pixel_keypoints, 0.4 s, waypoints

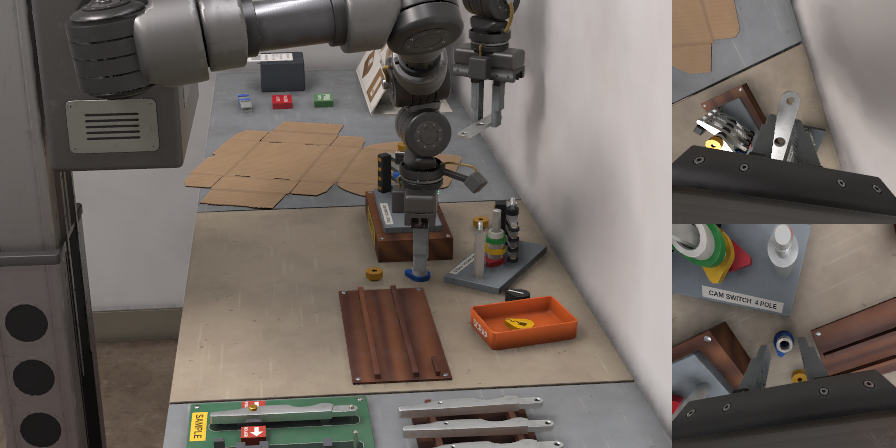R 132 51 1743, 1 93 37, -12 37 -92, 40. L 258 -181 1913, 2 93 37, 84 19 -50, 23. Base. Camera 730, -2 -93 -37

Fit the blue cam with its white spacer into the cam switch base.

R583459505 L651238500657342501640338499 B500500500
